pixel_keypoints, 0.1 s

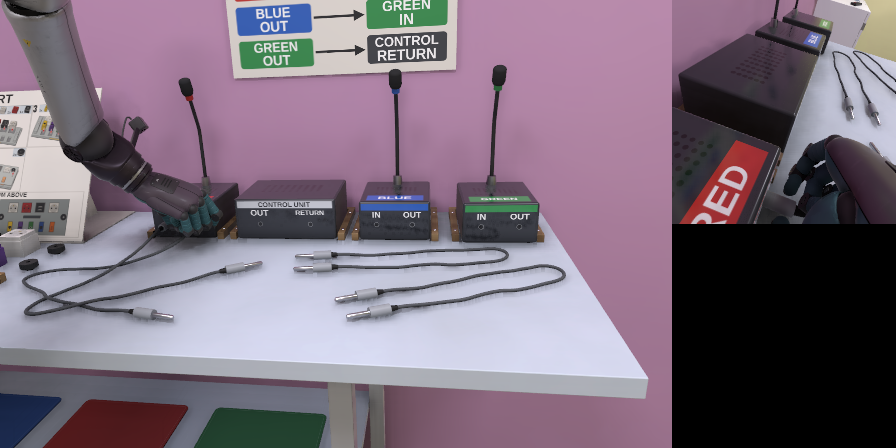R -248 14 963, 11 75 66, 98 1 -19, 10, tips 17 29 106, 18 64 107, 6 44 73, -10 40 63, -21 39 58. Base. Camera 328, -5 -95 -32

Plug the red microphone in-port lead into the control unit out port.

R340429499354510499367510500t500500499i500501500m500500501r500500502l500500501 B500500500
